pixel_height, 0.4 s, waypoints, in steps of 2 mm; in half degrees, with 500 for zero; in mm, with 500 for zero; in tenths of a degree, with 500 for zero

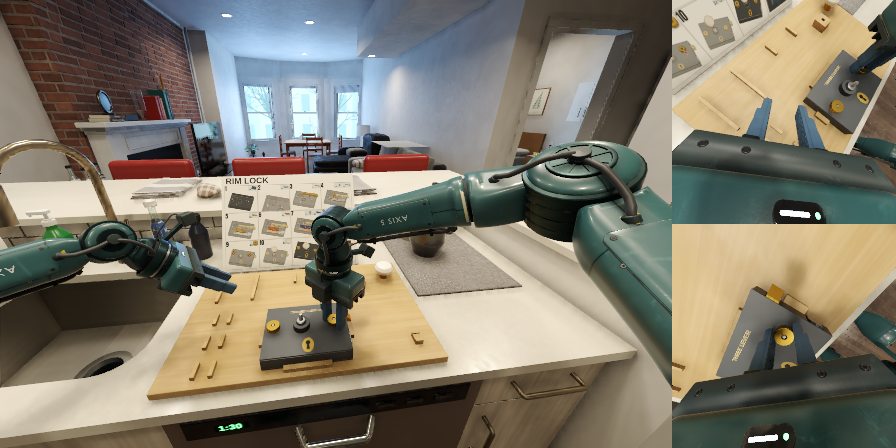R -4 382 371, 0 100 0, 78 0 -63, 25. L -233 325 416, 59 69 42, 59 0 -81, 34. Base. Camera 1358, 0 41 91, 100 0 0

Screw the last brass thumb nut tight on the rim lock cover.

R333317489500601500475 L226281517 B500500500
